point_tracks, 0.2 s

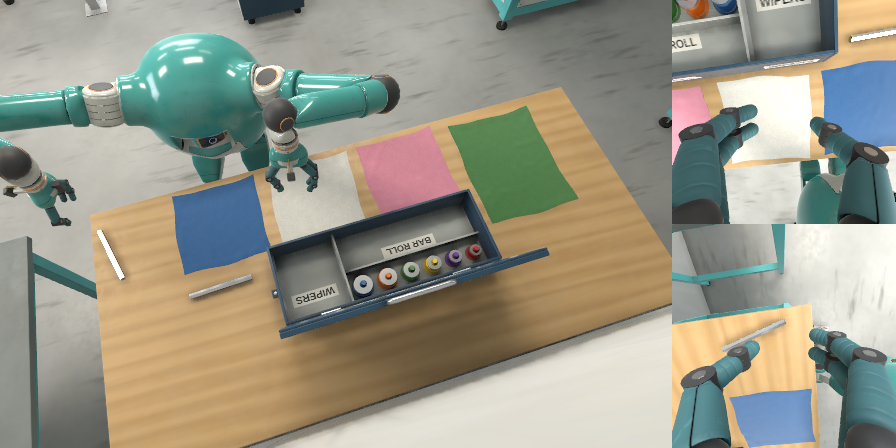R -712 -38 1129, -7 39 92, -20 -90 37, 55, tips 0 -36 145, 12 36 147, -12 36 147. L -105 -99 1093, 5 55 83, -99 12 -2, 58, tips 0 38 145, 12 -37 147, -12 -37 147. Base. Camera 1180, -2 -39 -92
0: (40.3, 187.0, 1.019)
1: (65.4, 221.2, 1.115)
2: (66.3, 196.0, 1.143)
3: (0.000, -0.036, 0.145)
4: (0.012, 0.036, 0.147)
5: (-0.012, 0.036, 0.147)
10: (286.9, 152.0, 0.993)
11: (278.8, 186.2, 1.092)
12: (308.9, 182.6, 1.093)
13: (0.000, 0.038, 0.145)
14: (0.012, -0.037, 0.147)
15: (-0.012, -0.037, 0.147)
base: (0.000, 0.000, 0.000)

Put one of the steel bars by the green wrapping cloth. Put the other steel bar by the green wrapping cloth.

0: (41.1, 187.7, 1.019)
1: (65.9, 221.3, 1.116)
2: (67.2, 196.9, 1.143)
3: (0.000, -0.034, 0.145)
4: (0.012, 0.033, 0.147)
5: (-0.012, 0.032, 0.147)
10: (284.9, 153.9, 0.992)
11: (277.7, 188.2, 1.091)
12: (306.8, 184.1, 1.093)
13: (0.000, 0.036, 0.145)
14: (0.012, -0.035, 0.147)
15: (-0.012, -0.034, 0.147)
